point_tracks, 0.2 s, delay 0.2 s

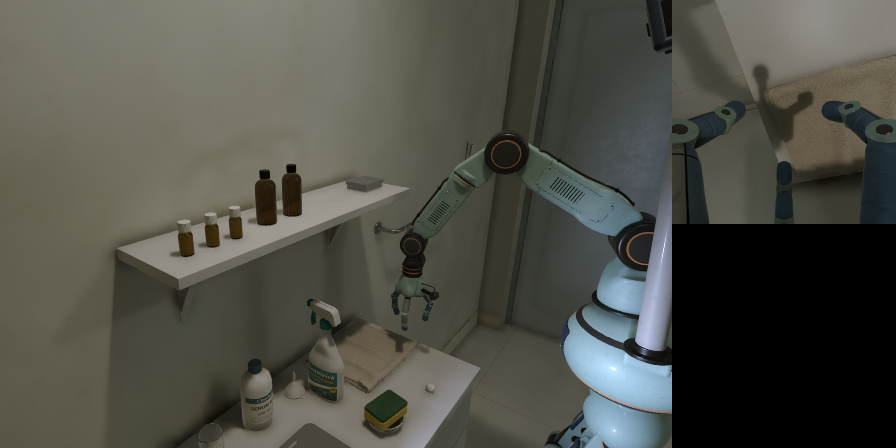R 225 290 1307, -1 95 32, -99 3 -12, 85, tips 0 -51 147, 43 25 147, -44 26 146. Camera 809, 1 -95 -33
0: (410.5, 281.8, 1.268)
1: (424.3, 315.8, 1.313)
2: (391.4, 317.8, 1.301)
3: (0.000, -0.051, 0.147)
4: (0.043, 0.025, 0.147)
5: (-0.044, 0.026, 0.146)

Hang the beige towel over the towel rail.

0: (410.1, 284.7, 1.270)
1: (422.7, 318.5, 1.316)
2: (392.3, 320.3, 1.304)
3: (0.000, -0.045, 0.147)
4: (0.038, 0.022, 0.147)
5: (-0.039, 0.023, 0.146)
